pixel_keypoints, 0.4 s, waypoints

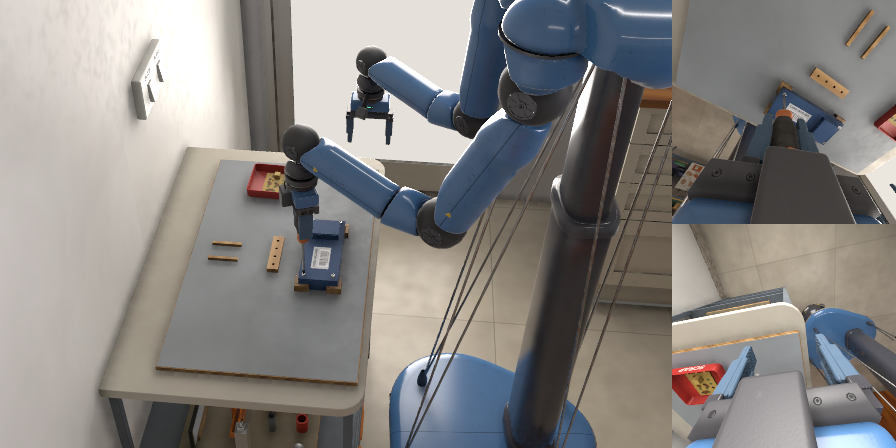R 85 -223 2285, 0 74 67, 100 7 -7, 86. L -70 7 1897, 0 74 67, -26 -65 71, 33. Base. Camera 1468, 0 -74 -67

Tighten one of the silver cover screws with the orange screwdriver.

R533310500511367500552371500 L464440500469502493462509507 B500500500
